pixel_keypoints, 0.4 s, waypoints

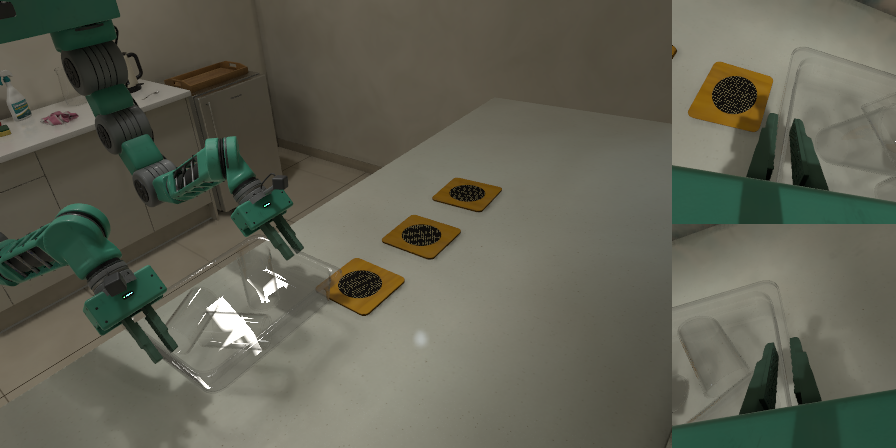R -262 208 791, 61 79 -5, -64 46 -62, 17. L -77 63 993, 60 80 -5, -64 45 -62, 17. Base. Camera 1731, -10 -85 -53

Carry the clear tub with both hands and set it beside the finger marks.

R288605498338690490327702504 L425472500458548505465541495 B502552500
